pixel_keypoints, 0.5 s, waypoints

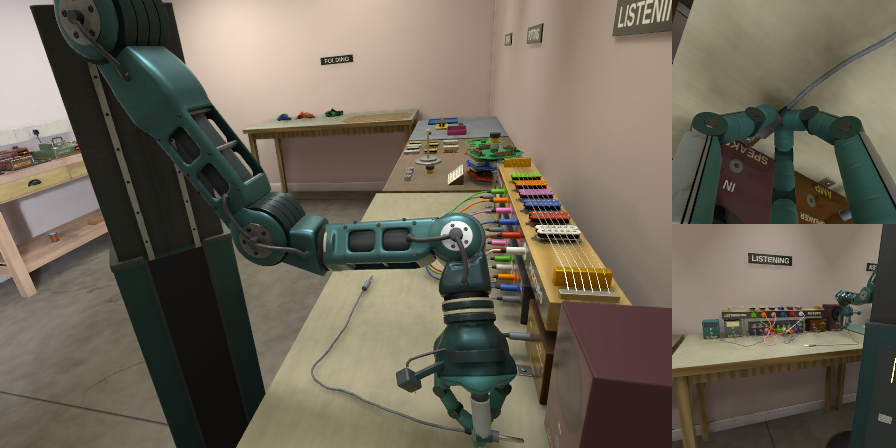R 184 263 514, 16 92 36, 13 -38 92, 6, tips 0 -18 152, 7 4 149, -7 4 150. Base. Camera 505, -10 -92 -38

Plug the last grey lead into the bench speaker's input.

R649686495653806500650786490t500520490i485490489m517488487 B500500500
